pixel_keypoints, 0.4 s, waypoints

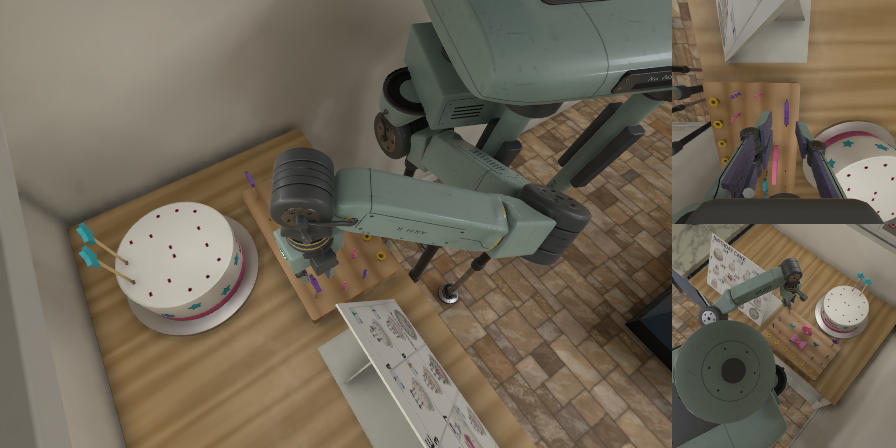R -38 79 584, -1 47 88, -85 46 -25, 30. Base. Camera 1591, 1 -47 -88

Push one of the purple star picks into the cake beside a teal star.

R473531505490563504465584504
